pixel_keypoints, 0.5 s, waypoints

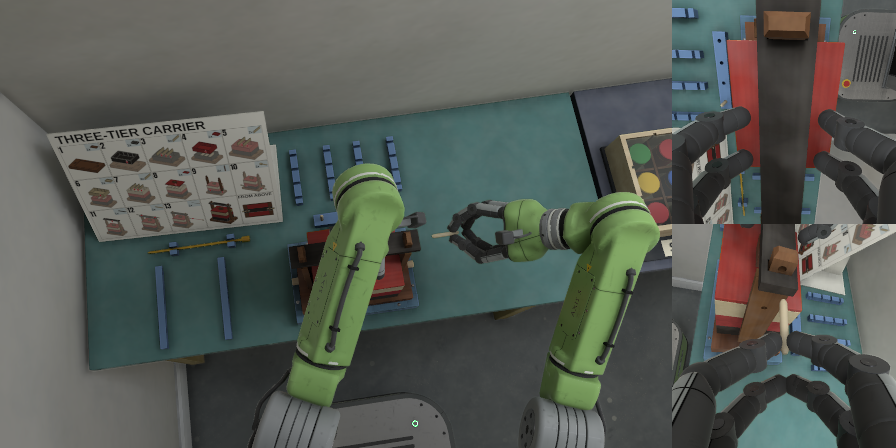R 209 13 987, -69 3 72, -14 -99 -9, 1, tips 18 -8 147, 18 10 147, -18 7 146, -18 -4 146. L 40 39 985, 0 26 97, 14 96 -26, 49, tips 18 32 147, 18 -32 147, -18 -32 146, -18 32 146. Base. Camera 1235, -1 -26 -96

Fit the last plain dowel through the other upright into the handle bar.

R692507500626518500624503501t500511495i500483492m500487494r500514493 L468511480488565481483508481t500500500i500500500m500500500r500499500 B500500500
